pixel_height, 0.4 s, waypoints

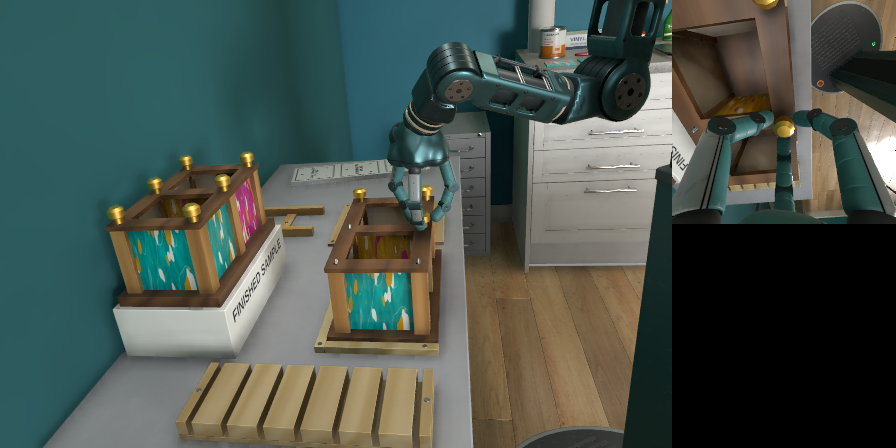R 101 369 835, 1 100 0, 68 0 -74, 28, tips 0 -23 153, 19 11 152, -19 11 152. Base. Camera 525, -4 40 91, 99 11 0

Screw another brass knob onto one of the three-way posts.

R422214156500441501479t500507497i494497498m506497498 B500500500
